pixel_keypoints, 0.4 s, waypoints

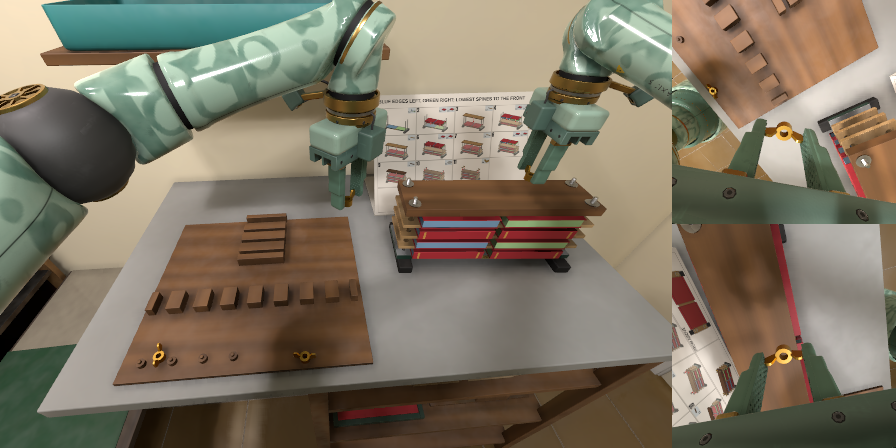R 344 -95 502, 0 75 67, 0 67 -75, 37. L 18 -47 449, -1 75 66, 64 -50 58, 37. Base. Head 0 42. Camera 503, 0 -74 -67

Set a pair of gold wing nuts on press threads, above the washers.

R731313506691414478698423533 L516339502516448480508457528 B527444500
